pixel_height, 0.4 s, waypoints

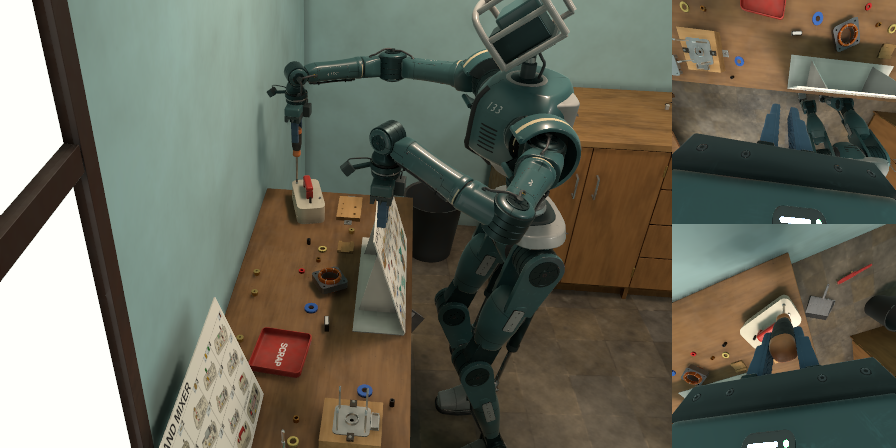R -104 1040 2004, 0 100 3, 21 -3 98, 28. L 122 904 1341, 0 100 0, 22 0 98, 13. Base. Camera 1275, 1 56 83, 100 -2 0

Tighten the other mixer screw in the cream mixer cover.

R296134239501469500472 L382219371 B500500500
